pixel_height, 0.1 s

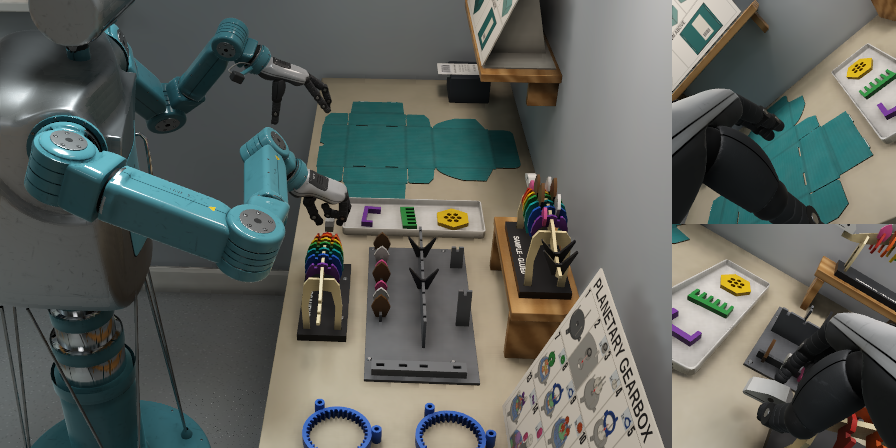R -15 914 1434, 5 96 27, 99 -2 -10, 13, tips 15 27 124, 16 67 125, 7 43 71. L -79 826 1734, 20 98 2, -97 21 -11, 96, tips 15 12 123, 21 -106 124, 4 -106 125. Base. Camera 1013, 0 54 84, 100 0 0

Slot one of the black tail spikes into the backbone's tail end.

R331209124500499499497t500504500i500497500m500500504 L300112187500500500500
